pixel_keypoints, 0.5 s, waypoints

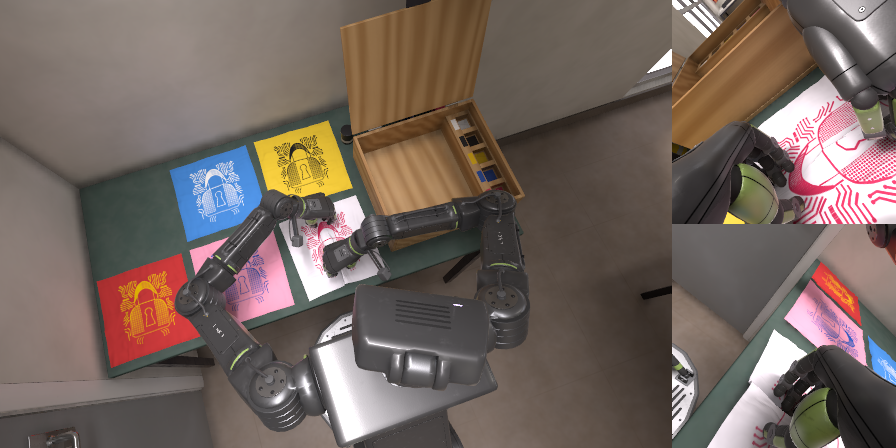R 9 129 1202, 2 32 95, -93 35 -10, 24, tips 15 18 125, 21 61 125, 4 52 126, -12 50 122, -28 54 109. L -37 -6 1250, 4 32 95, -94 33 -7, 22, tips 15 -20 125, 21 -62 126, 4 -52 126, -12 -52 122, -28 -52 110. Base. Camera 1194, -3 -32 -95

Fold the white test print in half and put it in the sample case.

R502551503505564502499569504t504542486i499480493m501487494r500498499l501497500 L483475503483498503489495502t503463488i499519493m501510496r500503500l501500500 B500500500
